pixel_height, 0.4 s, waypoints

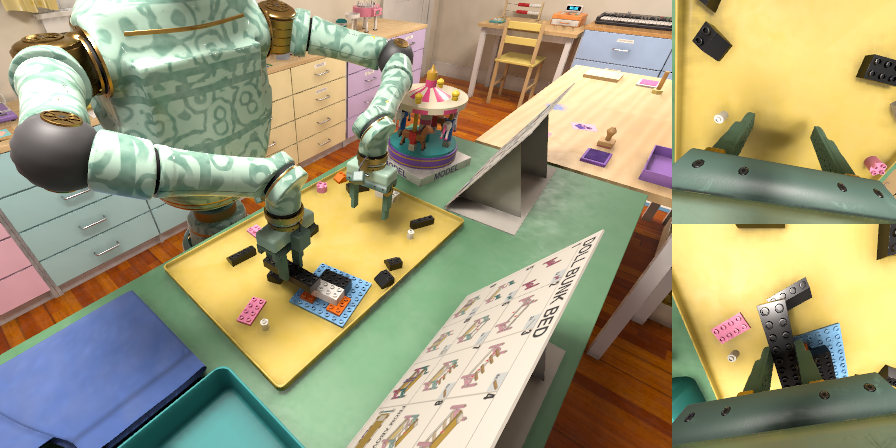R -99 521 519, -1 100 1, 59 0 81, 31. L 76 528 730, 0 100 -1, -80 0 60, 79. Base. Camera 598, -1 62 78, 100 1 0

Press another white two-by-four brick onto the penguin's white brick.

R328267075499489498469 L383184068501506500500
